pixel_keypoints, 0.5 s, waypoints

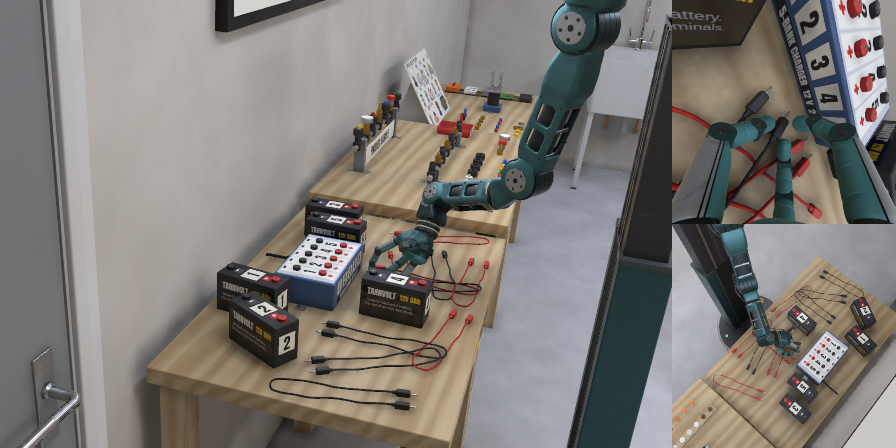R 109 127 1929, -71 63 31, -30 -67 68, 25, tips 0 -21 153, 18 10 152, -18 10 152. Base. Camera 888, 6 -92 -39

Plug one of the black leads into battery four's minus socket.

R577535502546592501539568503t500499501i500500500m500500500 B500500500
